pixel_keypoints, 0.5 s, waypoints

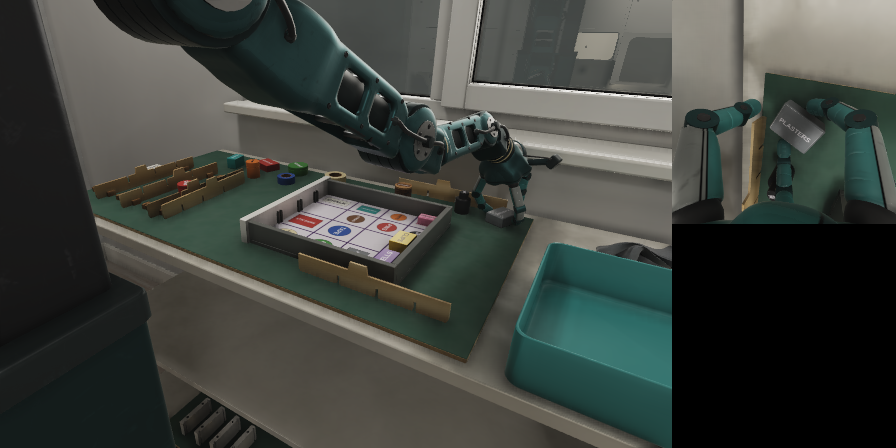R 378 -34 929, 31 75 59, -77 56 -31, 61, tips 0 -39 152, 34 19 152, -33 19 152. Base. Camera 407, 1 -90 -43

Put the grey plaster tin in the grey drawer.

R667407500678465496661486504t500500501i490494500m510494500 B500500500
